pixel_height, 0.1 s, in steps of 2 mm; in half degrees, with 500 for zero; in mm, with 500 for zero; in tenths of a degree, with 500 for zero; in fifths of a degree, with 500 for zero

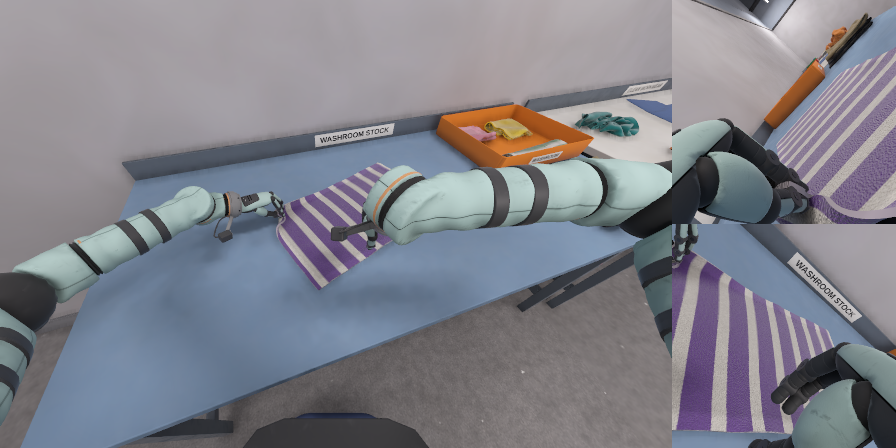R 67 355 288, 0 100 0, 0 0 100, 32, tips 13 17 104, 18 61 105, 4 62 105. L -157 449 446, 43 86 27, -74 50 -45, 0, tips 14 -35 105, 19 -42 105, 3 -40 106. Base. Head 0 36. Camera 1291, 0 74 67, 100 0 0

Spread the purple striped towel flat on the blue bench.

R357240462500501500496t501505499i500495499m499497500 L280213421t505462475i495527483m501513491 B500500500 E500499
